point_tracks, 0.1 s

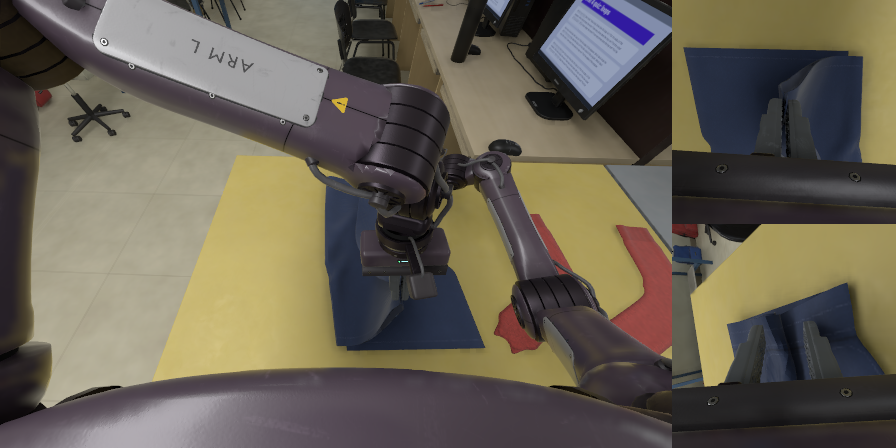R 135 -127 765, -66 -3 75, 64 49 59, 33. L 103 108 425, 13 73 68, -99 4 14, 4. Base. Head 0 55. Camera 739, 0 -57 -82
0: (418.8, 175.0, 0.676)
1: (376.6, 173.7, 0.750)
2: (386.4, 184.5, 0.781)
10: (402.1, 239.2, 0.344)
11: (391.2, 290.1, 0.427)
12: (406.4, 290.0, 0.424)
base: (0.000, 0.000, 0.000)
head: (-0.001, 0.961)

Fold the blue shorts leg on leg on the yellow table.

0: (425.6, 175.0, 0.675)
1: (382.6, 173.6, 0.749)
2: (392.2, 184.5, 0.780)
10: (401.8, 239.1, 0.344)
11: (392.3, 290.1, 0.427)
12: (405.0, 290.0, 0.424)
